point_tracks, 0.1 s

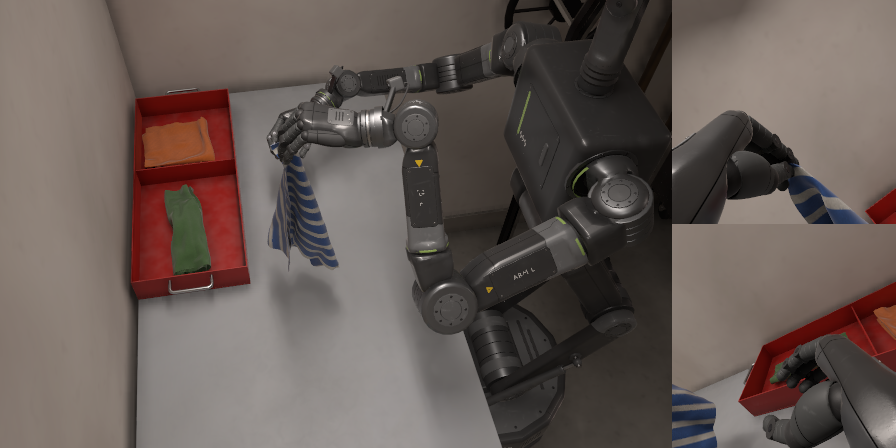R -105 -167 1479, -9 93 -34, -99 -11 -2, 39, tips 15 20 124, 21 75 125, 4 74 125, -13 75 122, -27 77 109. L -82 -131 1076, -67 43 61, 74 45 50, 0, tips 16 -51 123, 23 -56 127, 5 -40 120, -12 -47 121, -28 -49 109. Base. Camera 1234, 0 -62 -79
0: (295.3, 104.4, 1.520)
1: (302.2, 151.5, 1.480)
2: (276.4, 148.6, 1.478)
3: (0.015, 0.020, 0.124)
4: (0.021, 0.075, 0.125)
5: (0.004, 0.074, 0.125)
6: (-0.013, 0.075, 0.122)
7: (-0.027, 0.077, 0.109)
10: (333.8, 105.9, 1.003)
11: (290.2, 147.6, 1.081)
12: (280.9, 141.5, 1.071)
13: (0.016, -0.051, 0.123)
14: (0.023, -0.056, 0.127)
15: (0.005, -0.040, 0.120)
16: (-0.012, -0.047, 0.121)
17: (-0.028, -0.049, 0.109)
base: (0.000, 0.000, 0.000)

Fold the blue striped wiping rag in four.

0: (295.3, 104.4, 1.520)
1: (302.4, 151.5, 1.480)
2: (276.3, 148.6, 1.479)
3: (0.015, 0.019, 0.124)
10: (333.8, 106.0, 1.003)
11: (290.2, 147.6, 1.081)
12: (280.9, 141.6, 1.071)
13: (0.021, -0.086, 0.101)
14: (0.019, -0.029, 0.114)
15: (0.005, -0.038, 0.120)
17: (-0.028, -0.050, 0.109)
